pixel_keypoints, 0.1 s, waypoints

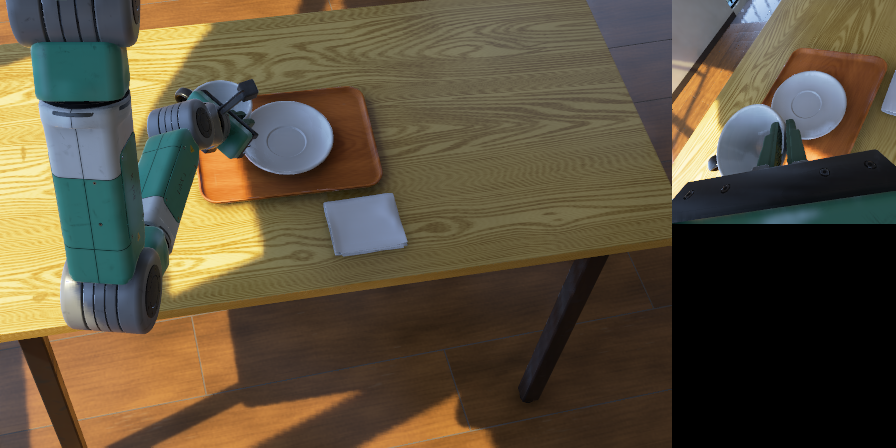R -150 -165 1713, 31 -14 94, 75 64 -15, 8. Base. Camera 1438, 5 -56 -82

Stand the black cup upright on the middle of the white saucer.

R434354516459344514468356514 B500500500
